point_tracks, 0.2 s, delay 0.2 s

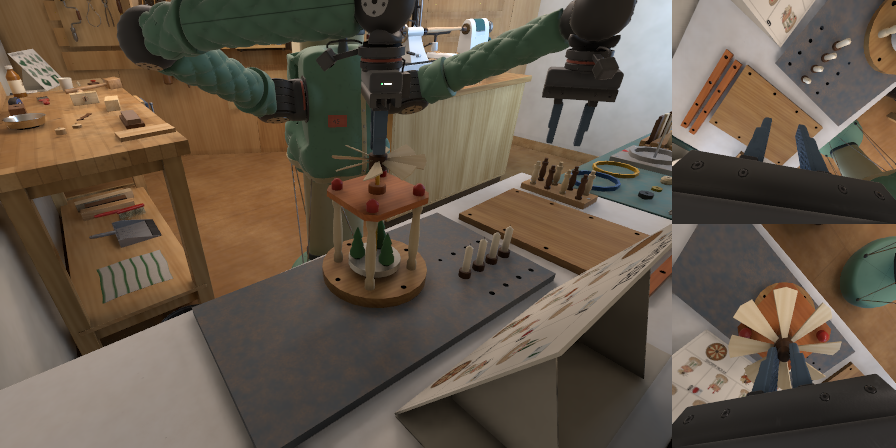R 71 -134 625, 2 87 50, -5 -50 86, 17. L 434 -164 701, 2 87 50, -90 -21 39, 35. Camera 1287, -2 -87 -50
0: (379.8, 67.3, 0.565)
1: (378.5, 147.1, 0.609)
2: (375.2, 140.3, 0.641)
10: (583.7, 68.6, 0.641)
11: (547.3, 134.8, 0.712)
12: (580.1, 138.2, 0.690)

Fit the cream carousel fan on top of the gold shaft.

0: (379.4, 73.0, 0.568)
1: (377.4, 150.3, 0.620)
2: (375.6, 146.4, 0.637)
10: (583.6, 68.7, 0.641)
11: (547.4, 135.0, 0.712)
12: (580.1, 138.3, 0.690)
